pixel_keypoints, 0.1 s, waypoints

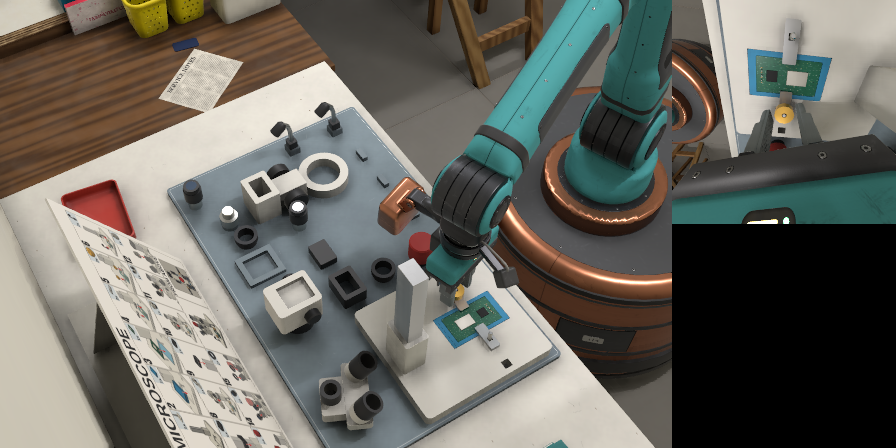R 178 95 1328, 2 59 81, -65 62 -44, 33. Camera 1183, -2 -59 -80

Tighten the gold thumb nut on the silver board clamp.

R626525501620573503616616497
